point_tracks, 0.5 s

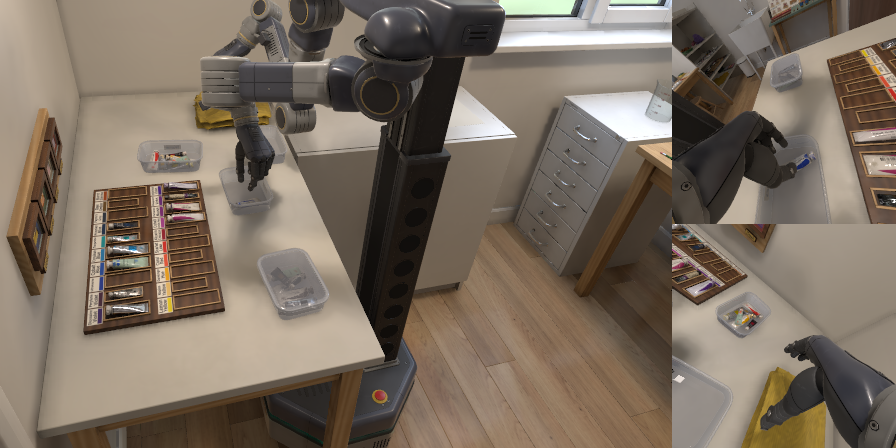R -310 -392 1483, -9 78 62, -95 13 -30, 96, tips 15 -12 123, 21 106 124, 4 106 125, -13 107 122, -28 104 102. L -221 -104 1262, -24 84 49, -66 -52 55, 15, tips 14 -26 124, 15 -68 125, 7 -43 74, -10 -40 66, -21 -39 59. Base. Camera 804, 9 -77 -63
0: (225.8, 45.9, 1.408)
1: (247.6, 86.2, 1.500)
2: (207.1, 88.3, 1.465)
3: (0.015, -0.012, 0.123)
4: (0.021, 0.106, 0.124)
5: (0.004, 0.106, 0.125)
6: (-0.013, 0.107, 0.122)
7: (-0.028, 0.104, 0.102)
10: (253.1, 135.9, 1.203)
11: (241.1, 177.5, 1.271)
12: (249.1, 184.2, 1.252)
13: (0.014, -0.026, 0.124)
14: (0.015, -0.068, 0.125)
15: (0.007, -0.043, 0.074)
16: (-0.010, -0.040, 0.066)
17: (-0.021, -0.039, 0.059)
base: (0.000, 0.000, 0.000)

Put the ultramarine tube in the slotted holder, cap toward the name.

0: (225.8, 45.8, 1.408)
1: (247.6, 86.0, 1.500)
2: (207.1, 88.1, 1.465)
10: (249.4, 138.1, 1.200)
11: (237.7, 179.8, 1.268)
12: (245.5, 186.3, 1.249)
13: (0.015, -0.027, 0.124)
14: (0.015, -0.067, 0.125)
16: (-0.010, -0.041, 0.066)
